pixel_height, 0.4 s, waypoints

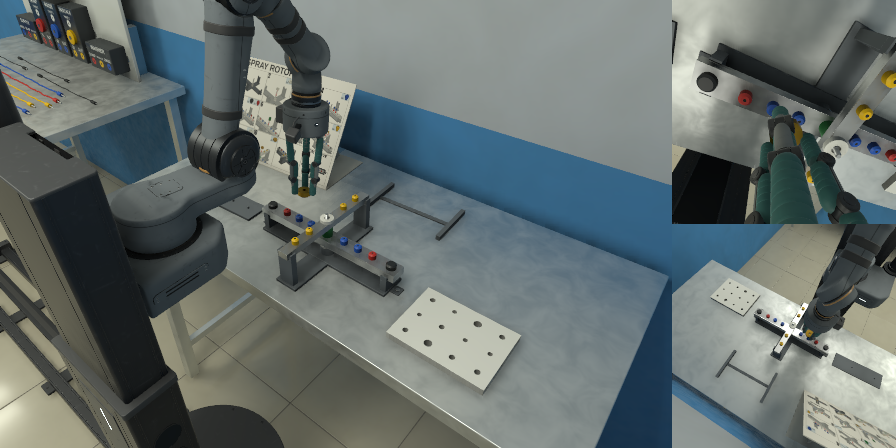R -81 628 967, -6 99 -11, 88 11 47, 31. Base. Camera 777, -1 61 79, 100 1 0

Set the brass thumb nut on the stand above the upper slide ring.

R323193162510459494488 B500499500
